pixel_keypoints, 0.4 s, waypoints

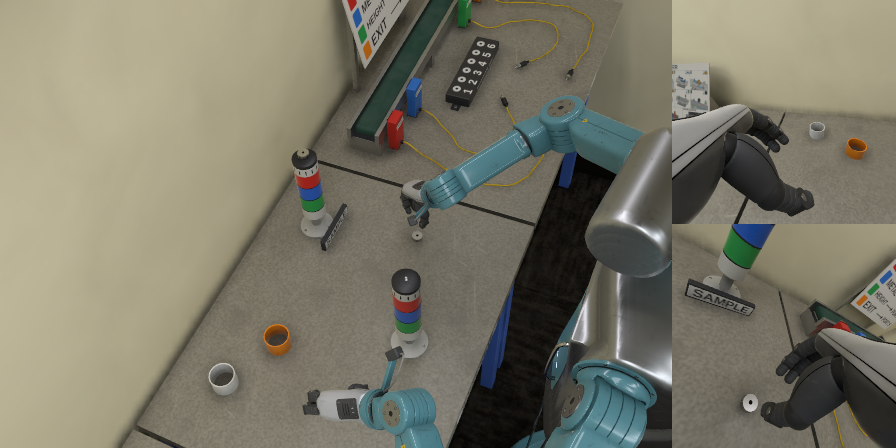R 190 -19 1840, 10 61 79, -45 -68 58, 38, tips 15 21 124, 21 73 125, 4 74 126. L 4 305 1408, -1 5 100, 98 -19 2, 65, tips 15 -7 124, 21 -87 125, 4 -87 125. Base. Camera 1554, -10 -60 -79

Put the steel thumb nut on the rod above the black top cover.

R578460524584517524574496521t500500500i500500500m500500500 L502768500523744500479757500t500501500i500500500m500500500 B500500500
